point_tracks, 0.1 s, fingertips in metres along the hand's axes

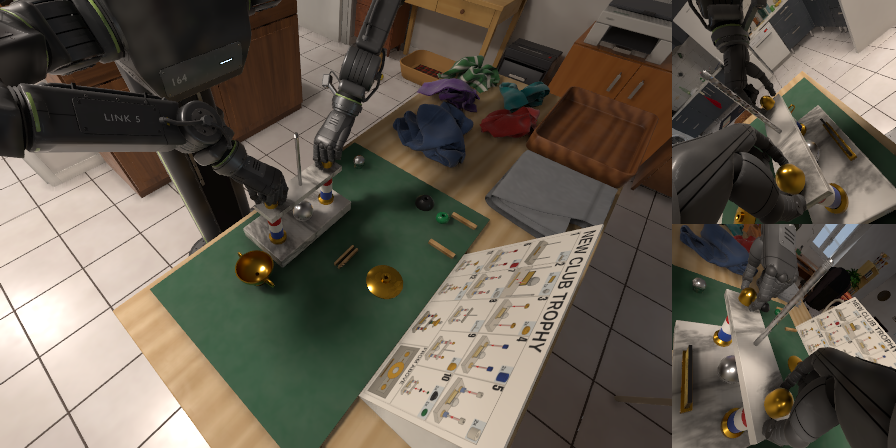R -137 -49 637, -5 61 79, 100 5 3, 22, tips 12 16 104, 12 63 105, 5 37 56, -9 35 49, -18 34 45. L -20 -148 717, -1 60 80, 57 -65 49, 21, tips 13 -16 104, 13 -63 105, 6 -37 56, -8 -35 49, -18 -34 45. Base. Camera 657, 3 -61 -79
0: (260.5, 153.1, 0.542)
1: (258.5, 198.5, 0.636)
2: (278.8, 199.5, 0.638)
3 thumb: (0.012, 0.016, 0.104)
4 index: (0.012, 0.063, 0.105)
5 middle: (0.005, 0.037, 0.056)
6 ring: (-0.009, 0.035, 0.049)
7 little: (-0.018, 0.034, 0.045)
10: (325.8, 113.7, 0.621)
11: (331.4, 154.4, 0.727)
12: (321.0, 164.2, 0.707)
13 thumb: (0.013, -0.016, 0.104)
14 index: (0.013, -0.063, 0.105)
15 middle: (0.006, -0.037, 0.056)
16 ring: (-0.008, -0.035, 0.049)
17 little: (-0.018, -0.034, 0.045)
base: (0.000, 0.000, 0.000)

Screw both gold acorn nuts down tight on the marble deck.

0: (259.7, 152.5, 0.541)
1: (258.6, 200.6, 0.632)
2: (279.4, 196.4, 0.640)
3 thumb: (0.012, 0.015, 0.104)
4 index: (0.012, 0.064, 0.105)
5 middle: (0.005, 0.037, 0.061)
6 ring: (-0.009, 0.034, 0.054)
7 little: (-0.018, 0.033, 0.047)
10: (325.6, 112.5, 0.620)
11: (328.2, 152.9, 0.728)
12: (322.3, 164.5, 0.703)
13 thumb: (0.012, -0.015, 0.104)
14 index: (0.013, -0.064, 0.105)
15 middle: (0.005, -0.037, 0.061)
16 ring: (-0.008, -0.034, 0.052)
17 little: (-0.018, -0.033, 0.048)
